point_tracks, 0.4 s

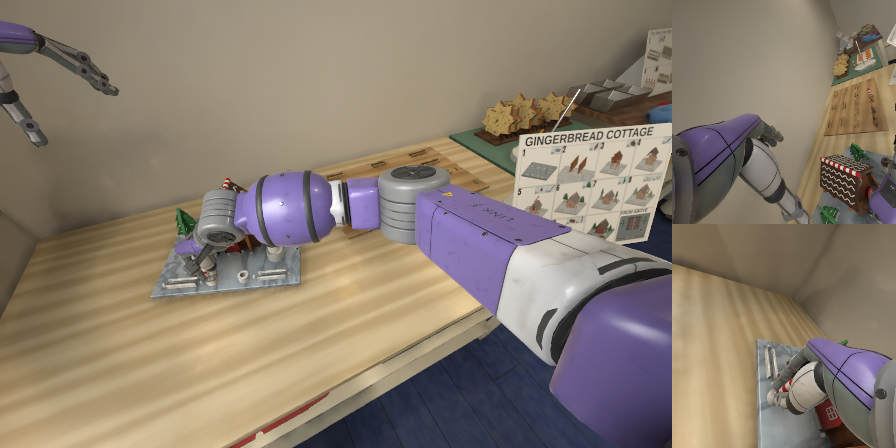R -283 110 543, -2 73 69, -92 -29 28, 3, tips 15 37 124, 24 54 126, 6 56 125, -10 43 56. L -376 -163 353, 11 51 85, -40 81 -43, 96, tips 15 12 123, 21 -106 124, 4 -106 125, -13 -107 122. Base. Camera 511, 0 -70 -71
0: (185.3, 234.9, 0.461)
1: (210.8, 274.4, 0.540)
2: (202.7, 270.7, 0.547)
3: (0.015, 0.037, 0.124)
4: (0.024, 0.054, 0.126)
5: (0.006, 0.056, 0.125)
6: (-0.010, 0.043, 0.056)
10: (-46.5, 3.0, 0.251)
11: (36.0, 136.0, 0.328)
12: (105.8, 86.5, 0.378)
13: (0.015, 0.012, 0.123)
14: (0.021, -0.106, 0.124)
15: (0.004, -0.106, 0.125)
16: (-0.013, -0.107, 0.122)
base: (0.000, 0.000, 0.000)

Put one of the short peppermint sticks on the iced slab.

0: (185.2, 234.9, 0.461)
1: (211.9, 274.9, 0.539)
2: (201.5, 270.2, 0.547)
3: (0.015, 0.034, 0.124)
4: (0.024, 0.058, 0.126)
5: (0.007, 0.060, 0.125)
6: (-0.010, 0.042, 0.056)
10: (-46.2, 3.3, 0.251)
11: (36.1, 136.1, 0.328)
12: (105.8, 86.7, 0.378)
